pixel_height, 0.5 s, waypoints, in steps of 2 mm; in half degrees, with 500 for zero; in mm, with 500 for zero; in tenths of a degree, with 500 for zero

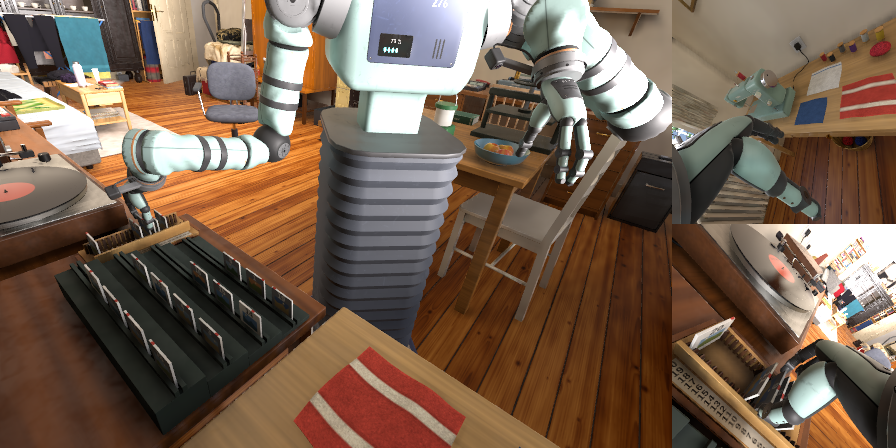R -389 399 617, 1 100 2, -77 0 63, 30, tips 13 9 104, 13 67 105, 5 37 53. L 312 157 462, 0 100 0, -13 0 99, 81, tips 13 10 103, 18 -89 104, 3 -90 105. Base. Camera 1217, 4 52 85, 100 -7 0

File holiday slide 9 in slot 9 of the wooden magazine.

R142219409500500500502t500498500i500502500m500500500 L540162530 B500500500
